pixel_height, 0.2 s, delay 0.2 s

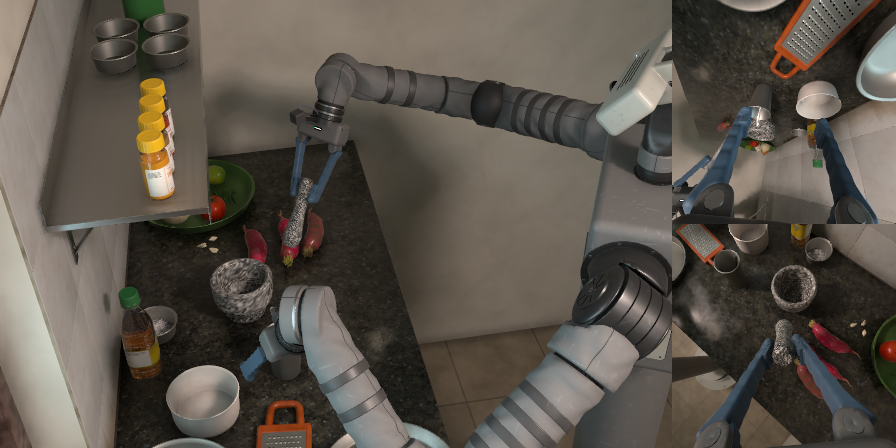R -116 1048 1513, -33 86 -40, -83 -6 55, 26. L -149 1067 1056, -27 83 49, -88 0 -48, 100. Camera 1263, -3 60 80, 100 5 0

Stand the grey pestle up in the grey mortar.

R274208215487531506474 L278356197500500500500
